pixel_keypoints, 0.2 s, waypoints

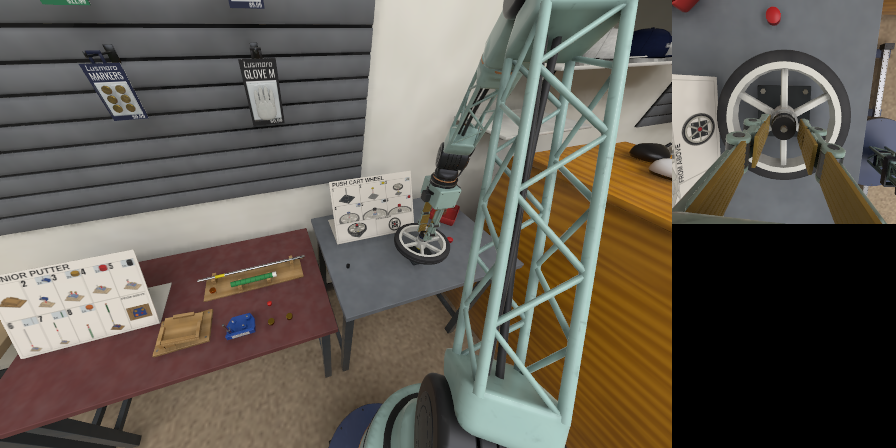R 384 31 964, 0 75 66, 18 65 -74, 45. Camera 798, 0 -75 -66

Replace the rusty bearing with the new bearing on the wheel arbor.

R595476500586506485589512516
